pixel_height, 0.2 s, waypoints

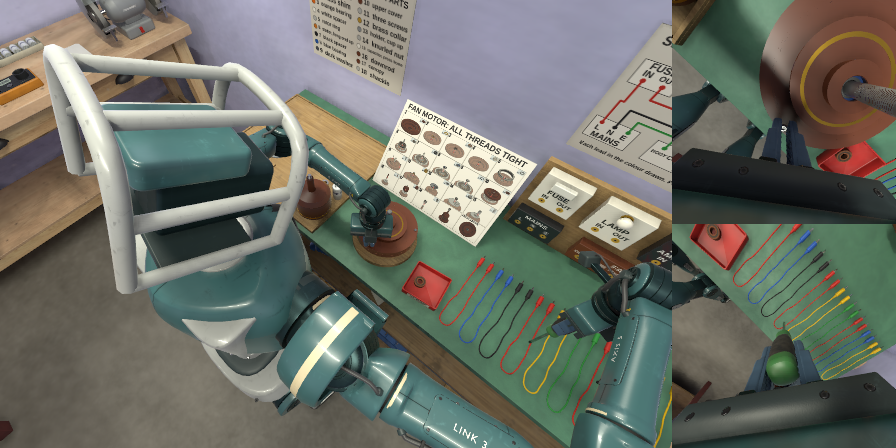R 440 656 155, 0 100 0, 94 0 35, 29. L 73 837 443, 0 100 0, 100 0 -9, 8. Base. Camera 928, -3 85 52, 100 3 0

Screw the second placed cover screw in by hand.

R568325272500500500472 L368241091500556500498 B500500500
